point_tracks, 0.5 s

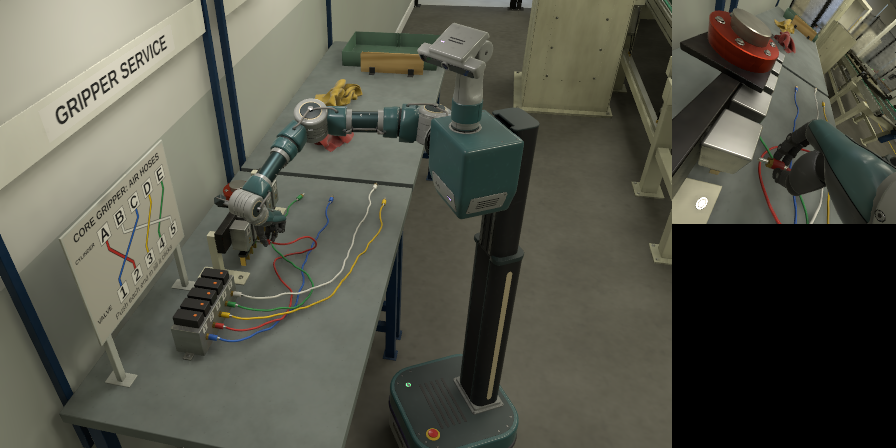R -200 46 1749, 1 80 60, 44 -54 72, 8, tips 15 33 124, 24 56 126, 6 57 125, -10 43 56, -22 42 51. Base. Camera 1164, -4 -81 -58
0: (263.7, 205.2, 1.677)
1: (264.5, 241.3, 1.739)
2: (269.5, 235.8, 1.760)
3: (0.015, 0.033, 0.124)
4: (0.024, 0.056, 0.126)
5: (0.006, 0.057, 0.125)
6: (-0.010, 0.043, 0.056)
7: (-0.022, 0.042, 0.051)
base: (0.000, 0.000, 0.000)

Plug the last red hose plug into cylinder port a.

0: (256.0, 204.7, 1.681)
1: (257.9, 239.9, 1.746)
2: (261.6, 236.1, 1.760)
3: (0.017, 0.048, 0.121)
4: (0.022, 0.049, 0.123)
5: (0.006, 0.050, 0.123)
6: (-0.010, 0.044, 0.056)
7: (-0.021, 0.041, 0.052)
